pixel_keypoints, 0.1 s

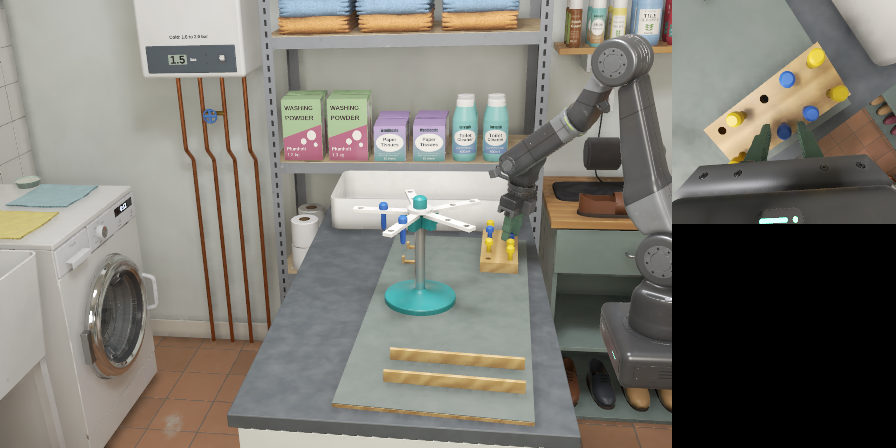R 465 26 1972, -9 88 47, 69 -29 66, 37. Base. Camera 819, -4 -93 -36

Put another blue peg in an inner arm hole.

R681453500670515506674511494 B500500500
